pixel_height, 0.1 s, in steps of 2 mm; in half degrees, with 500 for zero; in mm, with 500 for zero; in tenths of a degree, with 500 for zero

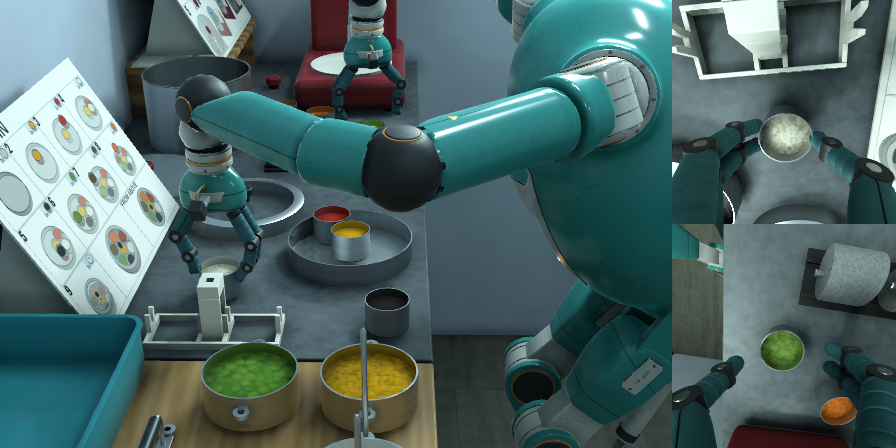R 44 570 1657, 0 100 0, -99 0 -15, 88, tips 0 -53 145, 12 52 147, -12 52 147. L -180 597 1100, 0 100 0, -98 0 19, 50, tips 0 37 145, 12 -31 147, -12 -31 146. Base. Camera 1463, -1 44 90, 100 3 0

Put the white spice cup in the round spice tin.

R368109446500500500501t500500500i500500500m500500500 L220253441500503500485t500487497i500512498m500511498 B500500500
